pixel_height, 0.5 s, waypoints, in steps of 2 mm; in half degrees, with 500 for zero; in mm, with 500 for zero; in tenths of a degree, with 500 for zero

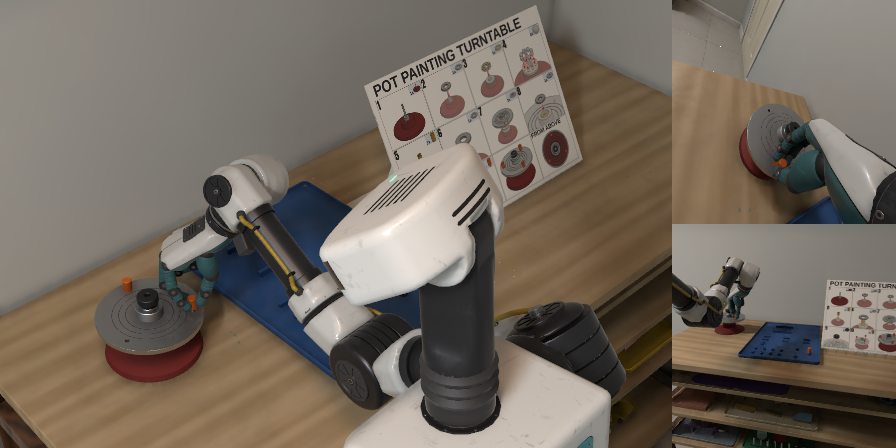R -213 1098 1222, 0 100 0, -100 0 -9, 4, tips 15 35 124, 24 54 125, 5 55 125, -10 43 56, -22 42 51. Base. Camera 1930, 0 62 79, 100 0 0

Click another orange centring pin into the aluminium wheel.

R192305410500500500496t500514495i499495498m500491495r500500500l501499501 B500500500
